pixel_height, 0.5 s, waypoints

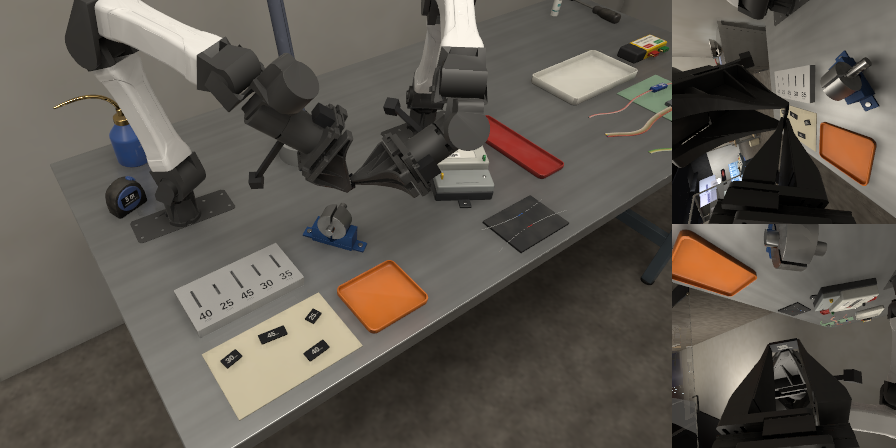R 15 557 669, 81 59 9, -11 1 99, 34. L 40 554 672, -81 52 -29, 53 85 5, 4. Camera 731, 1 70 71, 100 -1 0

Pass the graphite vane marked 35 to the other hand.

R342179173500500500497 L357177176500499499521
